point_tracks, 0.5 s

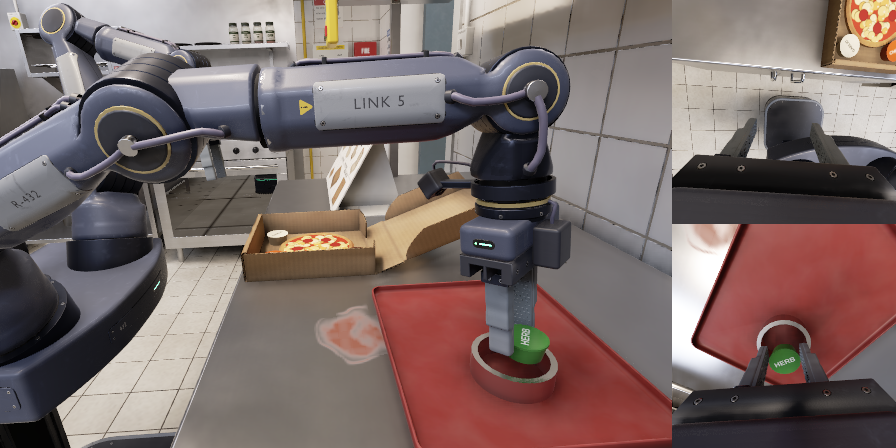R 176 105 382, 12 96 25, 72 -26 64, 40. L -266 -112 850, 18 96 20, 3 20 -98, 71. Base. Camera 1170, -4 -94 -33
0: (510.9, 211.4, 0.352)
1: (498.2, 341.7, 0.362)
2: (523.8, 315.2, 0.401)
10: (201.6, 117.5, 0.826)
11: (209.3, 174.0, 0.806)
12: (220.6, 171.2, 0.895)
base: (0.000, 0.000, 0.000)

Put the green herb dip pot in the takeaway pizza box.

0: (426.9, 165.5, 0.422)
1: (426.3, 276.2, 0.430)
2: (446.2, 258.1, 0.472)
10: (201.4, 117.5, 0.826)
11: (209.2, 173.9, 0.806)
12: (220.4, 171.1, 0.895)
